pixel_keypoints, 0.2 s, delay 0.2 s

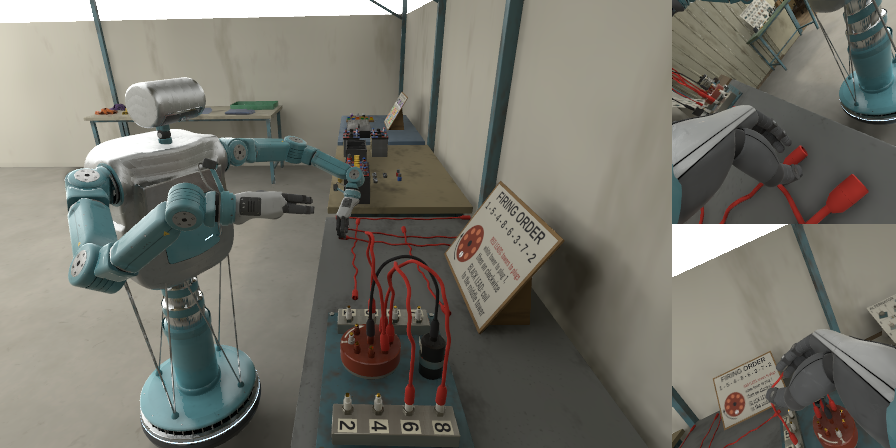R -77 -43 837, 59 -2 80, 80 7 -59, 29, tips 15 25 124, 21 69 126, 4 69 125. L 31 33 1576, 2 91 41, 33 -39 86, 32, tips 15 -23 125, 21 -71 126, 4 -70 125. Base. Camera 699, -2 -91 -41

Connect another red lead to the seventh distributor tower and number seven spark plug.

R419466500453467502472468498t500500500i500500500m500500500 L507475504510511507505521501t500500500m500500500 B500500500
